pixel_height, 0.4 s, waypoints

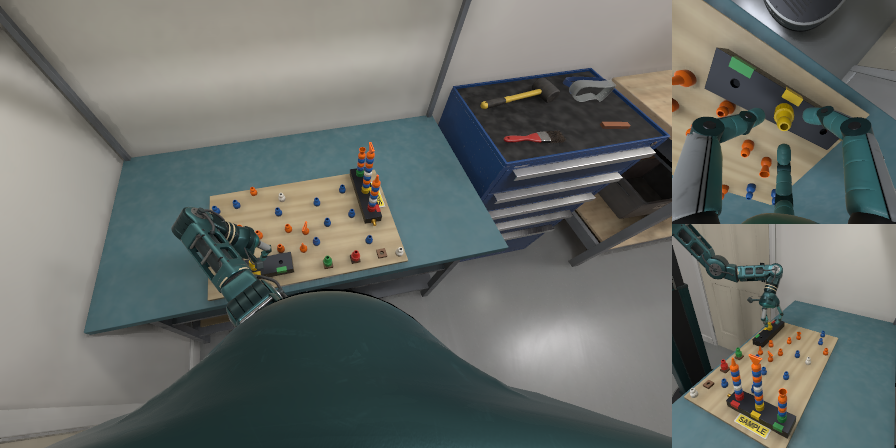R -252 775 340, -1 100 1, -97 -1 -23, 52, tips 0 -34 152, 30 17 153, -30 17 152. Base. Camera 869, 0 86 51, 100 0 0

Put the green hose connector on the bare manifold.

R262256128499460500501t500500500i500500500m500500500
